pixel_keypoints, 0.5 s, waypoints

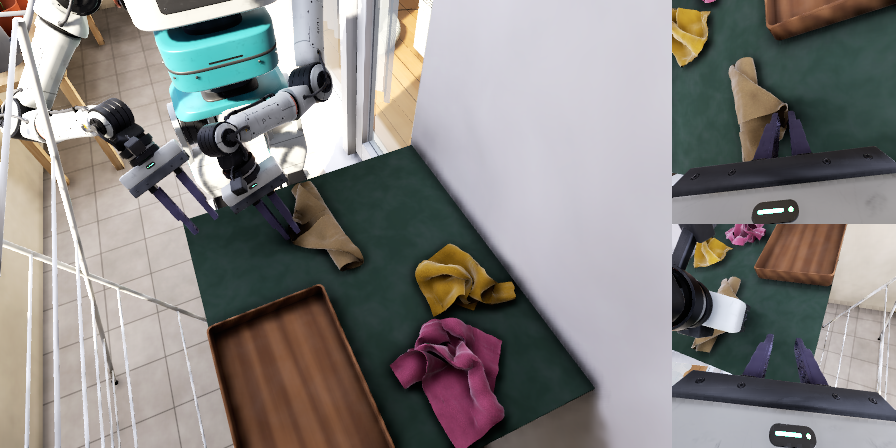R -283 -7 872, 54 75 39, -79 61 -8, 40. L -104 14 923, 45 67 59, -84 55 2, 16. Base. Camera 784, -3 -57 -82

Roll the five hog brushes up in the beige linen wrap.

L418440485439506486456490486 B500500500
